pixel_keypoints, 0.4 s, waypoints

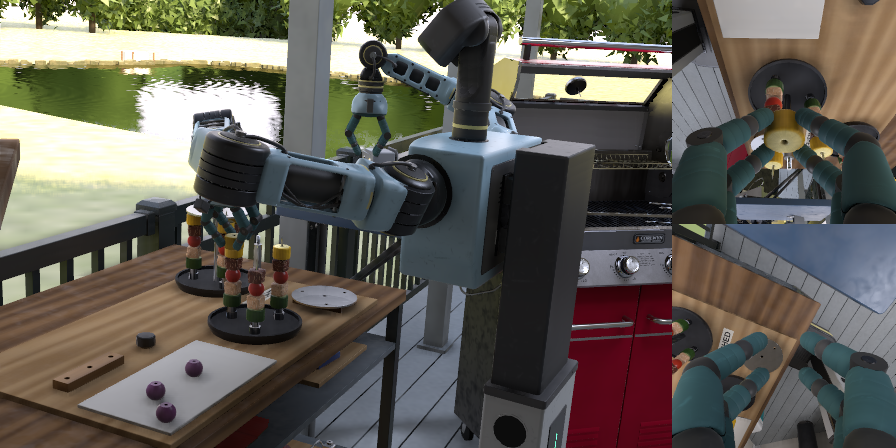R 73 -177 2007, -5 97 23, 100 6 -1, 27, tips 19 -22 131, 19 22 131, -19 22 131, -19 -22 131. L -190 24 1579, 9 85 52, -90 -15 40, 17, tips 19 17 130, 19 -17 131, -19 -17 131, -19 17 131. Base. Camera 639, 6 -97 -24

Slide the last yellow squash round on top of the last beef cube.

R533311501519386501541388501t500500500i500500500m500500500r500500500 L413425527416505524426508528t499496499i500507498m500507498r500494498 B500500500
